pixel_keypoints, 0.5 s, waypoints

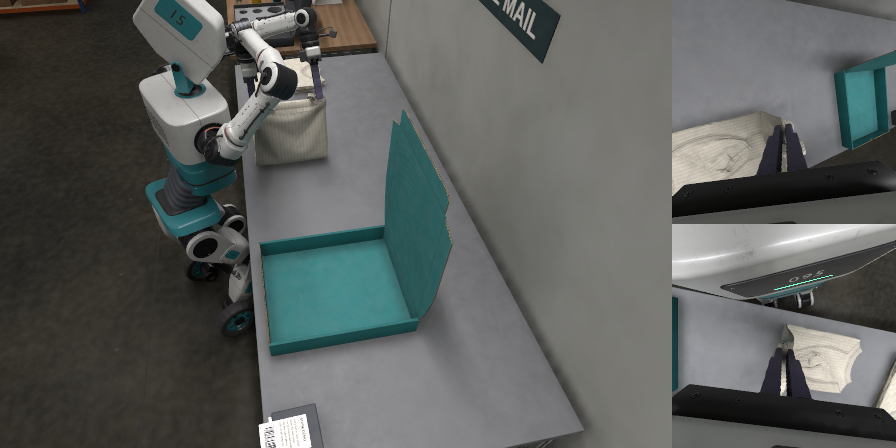R -291 -427 1566, 0 67 75, -24 -72 65, 8. L -61 -467 1605, 16 89 42, 15 40 -91, 8. Base. Camera 1181, 1 -67 -75

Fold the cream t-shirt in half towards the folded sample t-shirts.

R413266534417312535417309530 L473249529480300534479298528
